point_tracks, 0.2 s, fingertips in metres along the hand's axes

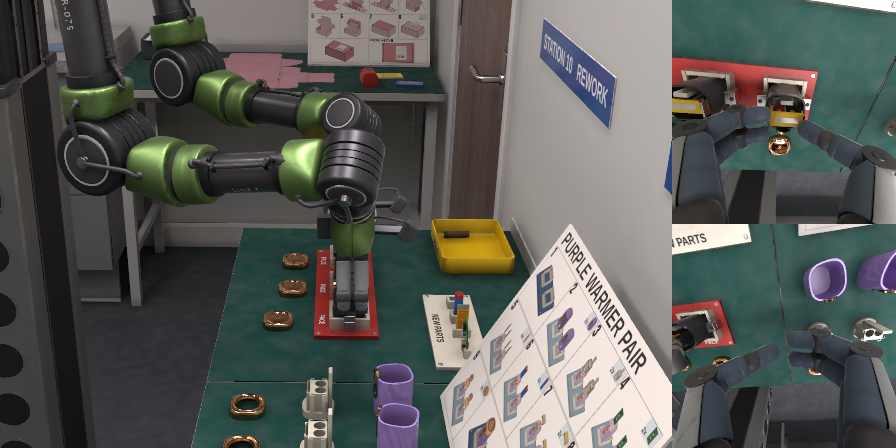R 23 109 1236, 1 91 41, -2 41 -91, 8, tips 0 -13 129, 12 12 130, -12 12 130. L 22 77 1415, -1 93 36, 0 36 -93, 26, tips 0 22 129, 12 -21 131, -12 -21 131. Base. Camera 706, 1 -92 -39
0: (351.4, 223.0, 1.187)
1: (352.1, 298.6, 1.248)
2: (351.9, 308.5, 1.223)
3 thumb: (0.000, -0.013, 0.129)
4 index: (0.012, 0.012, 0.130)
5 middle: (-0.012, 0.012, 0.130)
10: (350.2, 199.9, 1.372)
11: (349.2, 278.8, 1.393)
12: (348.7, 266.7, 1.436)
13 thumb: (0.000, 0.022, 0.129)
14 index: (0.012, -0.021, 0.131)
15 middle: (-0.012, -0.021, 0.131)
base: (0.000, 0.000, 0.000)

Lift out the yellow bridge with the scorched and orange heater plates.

0: (351.3, 223.0, 1.187)
1: (352.0, 298.5, 1.249)
2: (351.9, 308.6, 1.223)
4 index: (0.012, 0.012, 0.131)
5 middle: (-0.012, 0.012, 0.131)
10: (350.8, 181.7, 1.361)
11: (349.8, 259.5, 1.389)
12: (349.4, 251.6, 1.419)
13 thumb: (0.000, -0.002, 0.112)
14 index: (0.012, -0.002, 0.120)
15 middle: (-0.012, -0.002, 0.121)
